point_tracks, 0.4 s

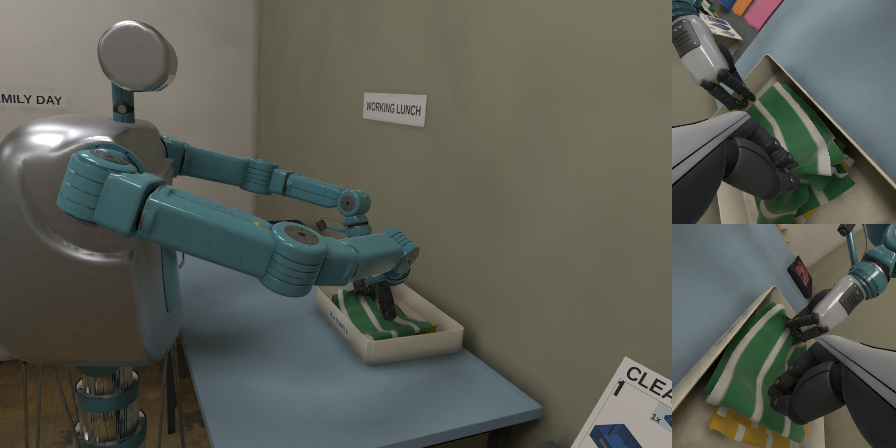R 118 203 1174, 18 93 33, -19 -30 94, 0, tips 14 40 123, 22 48 125, 4 49 125. L 57 169 1312, -9 85 52, -41 -51 76, 0, tips 12 -34 125, 21 -48 125, 2 -49 126. Base. Camera 551, 5 -97 -24
0: (379.6, 265.3, 1.134)
1: (389.0, 315.3, 1.164)
2: (386.5, 311.2, 1.183)
3: (0.014, 0.040, 0.123)
4: (0.022, 0.048, 0.125)
5: (0.004, 0.049, 0.125)
10: (363.1, 251.0, 1.249)
11: (355.8, 287.7, 1.320)
12: (359.3, 292.6, 1.304)
13: (0.012, -0.034, 0.125)
14: (0.021, -0.048, 0.125)
15: (0.002, -0.049, 0.126)
base: (0.000, 0.000, 0.000)

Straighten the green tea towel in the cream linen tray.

0: (379.5, 265.2, 1.134)
1: (389.0, 315.3, 1.164)
2: (386.4, 311.2, 1.183)
3: (0.014, 0.042, 0.122)
4: (0.023, 0.050, 0.125)
10: (366.3, 259.5, 1.238)
11: (354.9, 287.5, 1.327)
12: (358.0, 293.6, 1.315)
13: (0.018, -0.064, 0.113)
14: (0.019, -0.030, 0.117)
15: (0.005, -0.040, 0.121)
